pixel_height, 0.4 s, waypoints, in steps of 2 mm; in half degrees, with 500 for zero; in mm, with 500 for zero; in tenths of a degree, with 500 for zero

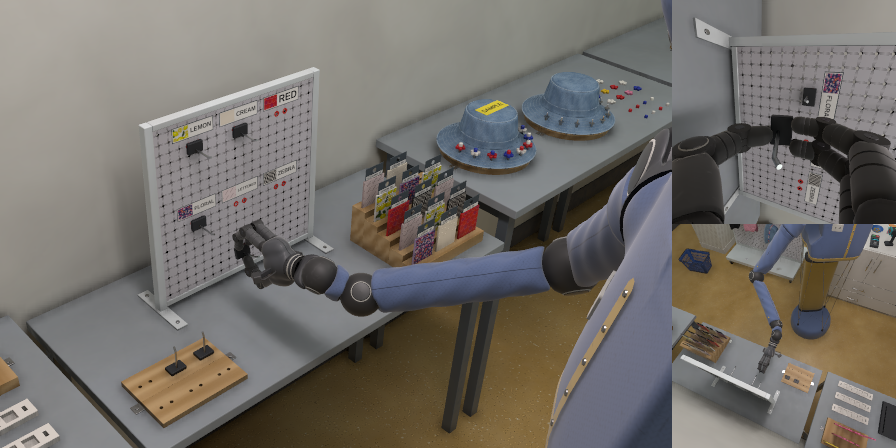R -158 1123 1558, -67 28 69, -20 -96 20, 20, tips 0 -25 159, 15 18 160, -15 18 160. Base. Camera 2076, 3 56 83, 100 -5 0

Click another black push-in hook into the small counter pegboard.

R261222486519500520485t500504498i500498499m500497499 B500500500
